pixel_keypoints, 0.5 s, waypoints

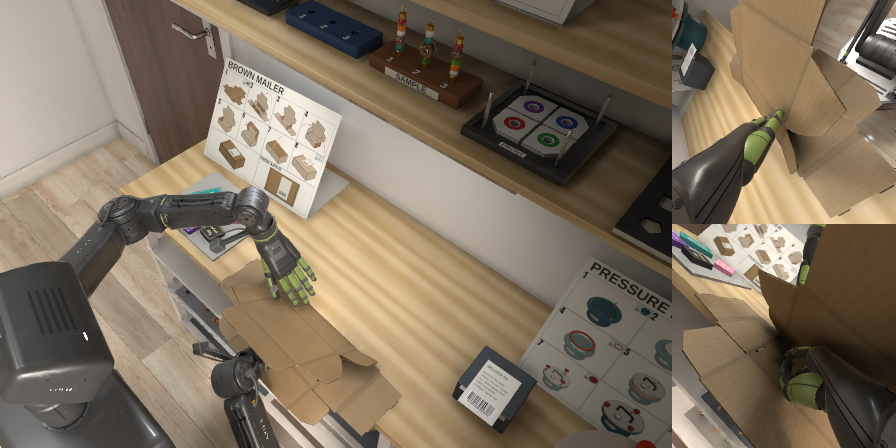R -134 276 1199, 12 42 90, 45 -83 32, 0, tips 33 78 95, 29 110 122, 5 41 64, -10 38 59, -22 37 54. L -145 110 1255, -12 29 95, -62 -77 15, 29, tips 55 -104 74, 26 -143 97, 5 -153 102, -18 -145 97, -40 -123 85. Base. Camera 1876, 0 -66 -75

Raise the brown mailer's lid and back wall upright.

R429663509439691506443679506t500500501i498477504m500500500r500500500l500500500 L438557504433563503441579506t502501500i516508506m500500500l500501501 B499500500
